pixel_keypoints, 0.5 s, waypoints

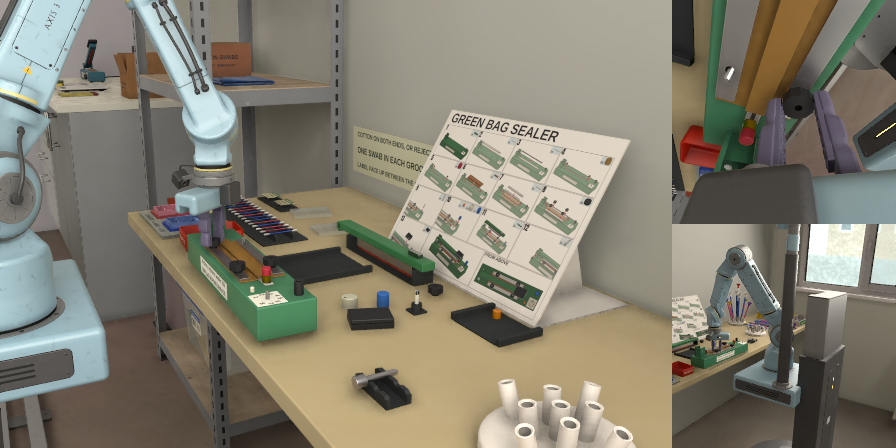R -203 18 1142, 0 96 28, -47 25 -85, 23. Base. Camera 417, 0 -96 -28

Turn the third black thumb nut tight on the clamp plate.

R380414491389519475378519508 B500500500
